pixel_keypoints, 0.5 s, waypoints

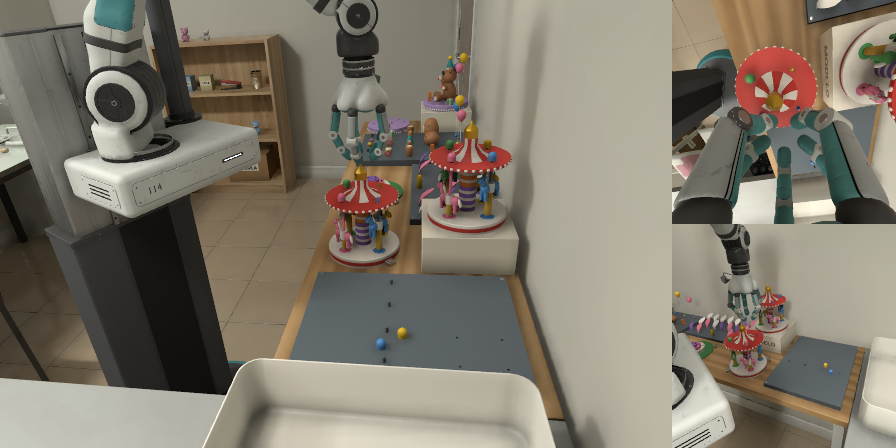R 53 -143 936, 7 89 46, 26 43 -87, 35, tips 0 -25 147, 25 -8 146, 15 20 147, -15 21 147, -24 -8 147. Base. Camera 533, -7 -88 -46

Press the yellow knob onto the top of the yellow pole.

R539346376535440380546453387t500506499i495502499m496495499r504495499l506502499 B500500500
